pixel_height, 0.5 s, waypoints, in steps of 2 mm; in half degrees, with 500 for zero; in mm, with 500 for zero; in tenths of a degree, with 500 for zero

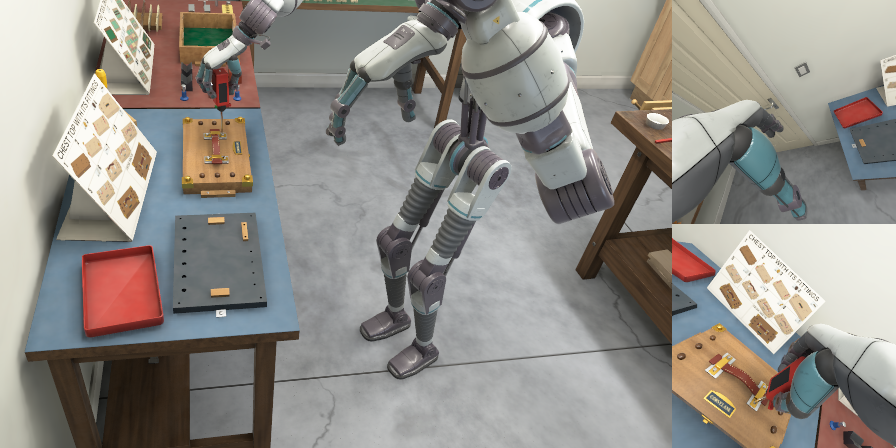R -263 897 1666, -1 100 4, -94 0 -33, 36, tips 18 28 153, 30 82 154, 7 86 154. L 111 491 859, 0 100 0, 86 0 51, 119, tips 21 14 152, 30 -130 154, 6 -130 154. Base. Camera 1906, 6 64 77, 99 -10 0

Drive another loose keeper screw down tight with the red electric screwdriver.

R220087510500474500484t519541486i498478492m499486495 L373119707 B500500500
